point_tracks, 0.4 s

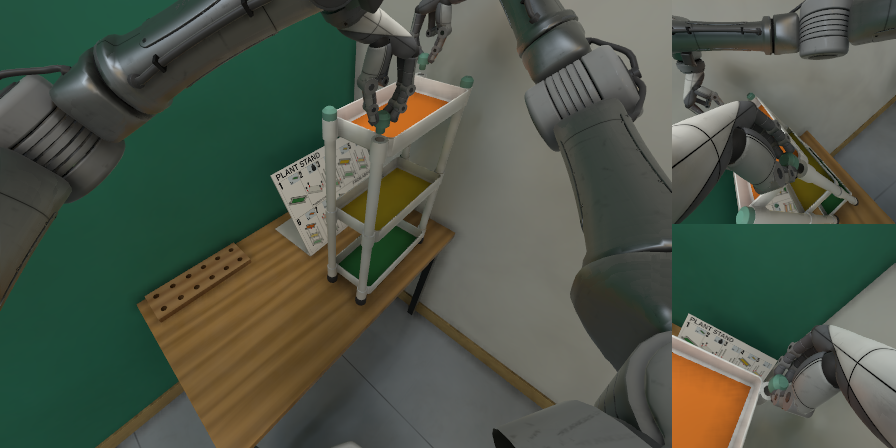R 211 -400 671, 0 70 71, -64 -55 54, 18, tips 16 33 134, 26 68 135, 7 68 135, -11 46 60. L 74 -174 446, 0 70 71, -82 41 -40, 18, tips 16 -33 134, 26 -65 135, 6 -68 135, -11 -47 60. Base. Head -15 45. Camera 771, 0 -70 -71
0: (437.3, -12.2, 0.586)
1: (431.0, 55.3, 0.661)
2: (417.8, 51.7, 0.682)
3: (0.016, 0.033, 0.134)
4: (0.026, 0.068, 0.135)
5: (0.007, 0.068, 0.135)
6: (-0.011, 0.046, 0.060)
10: (393.5, 19.3, 0.361)
11: (373.3, 115.1, 0.439)
12: (391.3, 108.9, 0.454)
13: (0.016, -0.033, 0.134)
14: (0.026, -0.065, 0.135)
15: (0.006, -0.068, 0.135)
16: (-0.011, -0.047, 0.060)
base: (0.000, 0.000, 0.000)
head: (-0.263, 0.786)

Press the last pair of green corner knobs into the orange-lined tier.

0: (437.2, -12.2, 0.586)
1: (428.3, 54.6, 0.665)
2: (420.3, 52.4, 0.678)
3: (0.010, 0.059, 0.124)
4: (0.024, 0.054, 0.130)
5: (0.006, 0.056, 0.130)
10: (392.2, 20.2, 0.362)
11: (376.0, 114.3, 0.443)
12: (386.9, 110.6, 0.452)
13: (0.014, -0.059, 0.124)
14: (0.024, -0.050, 0.130)
15: (0.006, -0.055, 0.130)
